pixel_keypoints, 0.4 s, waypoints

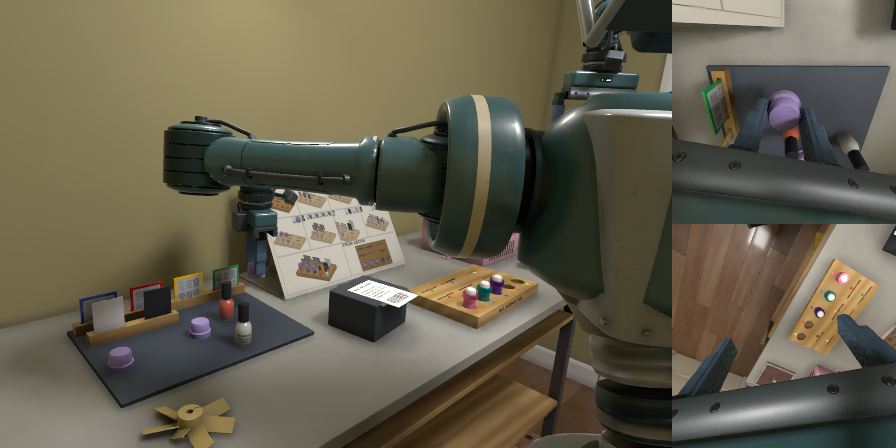R 462 -150 844, -5 97 24, -99 -7 8, 110. L -163 83 933, -5 97 25, 50 24 -83, 35. Base. Camera 414, 5 -97 -24

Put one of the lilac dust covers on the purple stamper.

R762274500 L437440494441533497431522491 B500500500
